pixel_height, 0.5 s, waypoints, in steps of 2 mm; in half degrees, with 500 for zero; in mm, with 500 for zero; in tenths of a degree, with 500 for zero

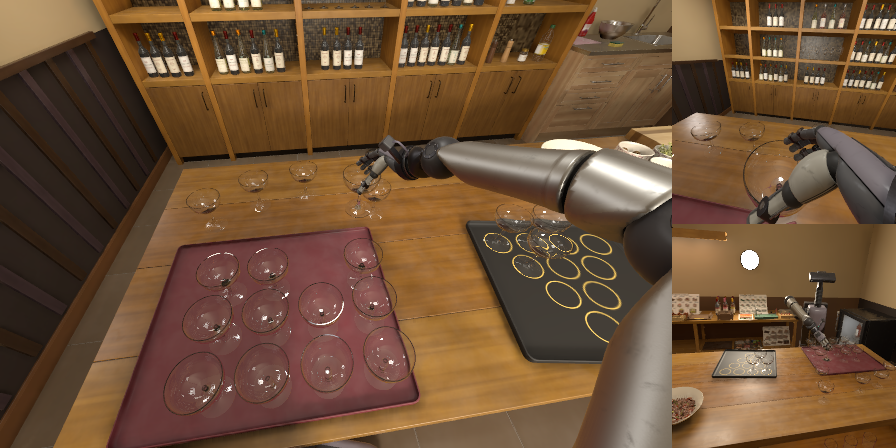R 56 355 492, -71 71 7, 10 0 100, 81, tips 9 -11 103, 18 88 103, 2 88 104, -11 82 103. Base. Camera 1498, 0 72 69, 100 0 0

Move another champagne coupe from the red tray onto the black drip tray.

R457172578500534500491t499511503i500497501m501496500r501496500 B500500500
